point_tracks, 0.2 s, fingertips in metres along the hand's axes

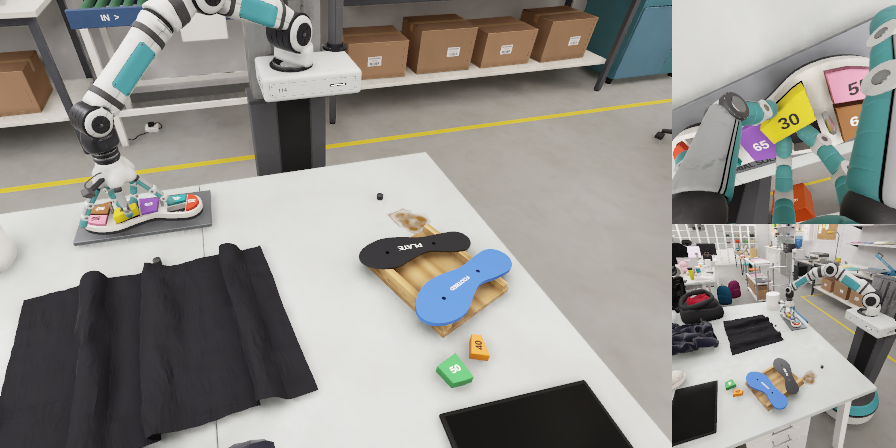R -550 -45 1097, -1 75 66, -44 -60 67, 29, tips 0 -24 147, 104 -34 137, 13 19 147, -13 17 147, -107 -35 134. Base. Camera 765, 2 -75 -66
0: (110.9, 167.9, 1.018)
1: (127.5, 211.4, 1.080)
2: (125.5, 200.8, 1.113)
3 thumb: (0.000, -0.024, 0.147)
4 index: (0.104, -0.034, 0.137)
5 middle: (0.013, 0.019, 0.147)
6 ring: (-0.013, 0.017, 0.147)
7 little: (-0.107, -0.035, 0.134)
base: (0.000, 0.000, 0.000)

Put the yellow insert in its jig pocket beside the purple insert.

0: (111.3, 169.3, 1.021)
1: (127.4, 211.0, 1.088)
2: (126.0, 203.7, 1.111)
3 thumb: (0.000, -0.019, 0.145)
5 middle: (0.013, 0.015, 0.146)
6 ring: (-0.012, 0.015, 0.146)
7 little: (-0.108, -0.034, 0.134)
